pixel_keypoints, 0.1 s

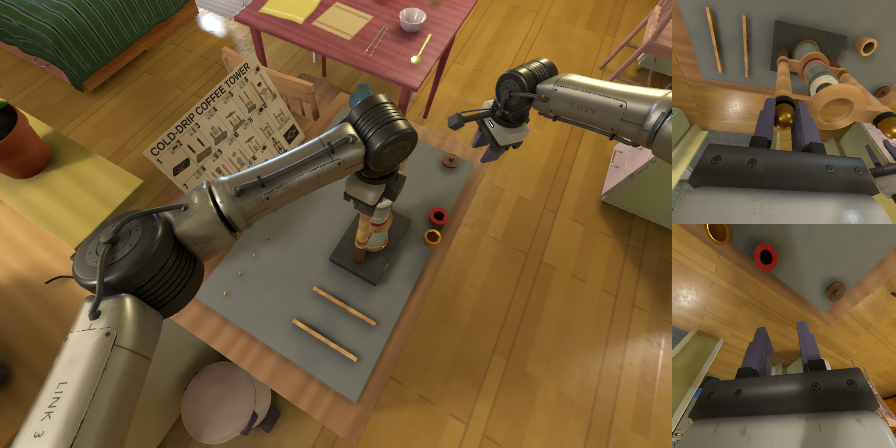R 334 -166 735, 0 44 90, -26 -86 43, 33. L 58 -41 585, 0 44 90, 52 -77 38, 23. Base. Head -15 63. Camera 837, 0 -45 -89

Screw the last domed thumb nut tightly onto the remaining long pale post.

R673326500653401500643374500 L539401502539457495524471508 B500500500 E501500
